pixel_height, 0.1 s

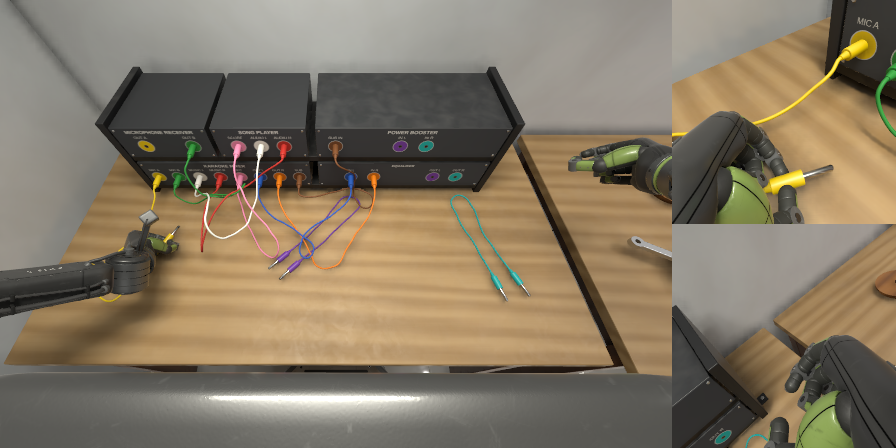R 430 377 371, -51 66 55, 81 18 55, 14, tips 17 26 106, 17 67 108, 6 43 74, -10 40 66, -22 39 59. L -428 643 345, 21 85 49, 92 0 -40, 1, tips 18 -33 106, 19 -55 108, 7 -44 66, -10 -41 60, -21 -40 54. Base. Head 0 58. Camera 639, 0 85 53, 100 0 0

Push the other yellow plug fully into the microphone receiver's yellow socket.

R572158262500500500501t500500500i500500500m500500500r500500500l500501500 L166239006500499499499t504471478i508529473m500499499r500499499l500500499 B500500500
